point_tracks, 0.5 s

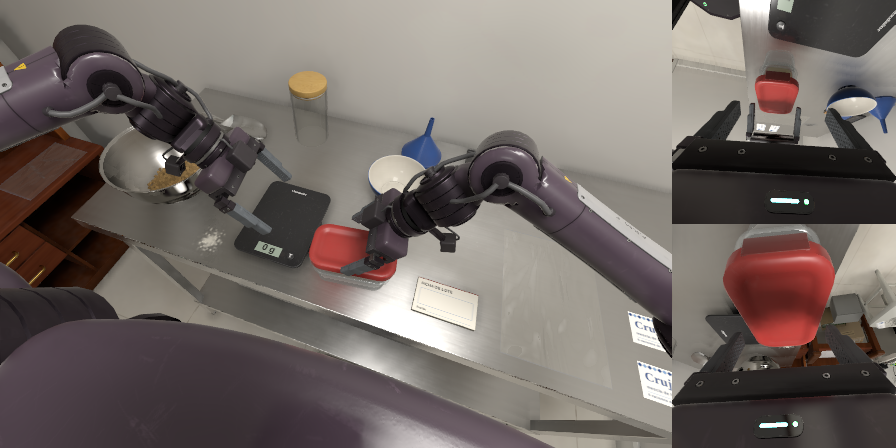R 34 35 555, -56 35 75, -21 82 -53, 105. L -109 -43 520, 61 54 58, 20 -81 54, 110. Camera 1511, 0 -55 -83
0: (399.4, 218.8, 0.465)
1: (358.7, 214.8, 0.588)
2: (346.9, 271.7, 0.522)
10: (215.2, 152.7, 0.450)
11: (283.7, 172.2, 0.555)
12: (260.4, 229.4, 0.484)

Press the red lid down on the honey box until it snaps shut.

0: (399.8, 218.8, 0.464)
1: (357.1, 223.8, 0.576)
2: (349.4, 261.0, 0.533)
10: (215.3, 152.6, 0.450)
11: (283.7, 172.2, 0.555)
12: (260.4, 229.4, 0.484)
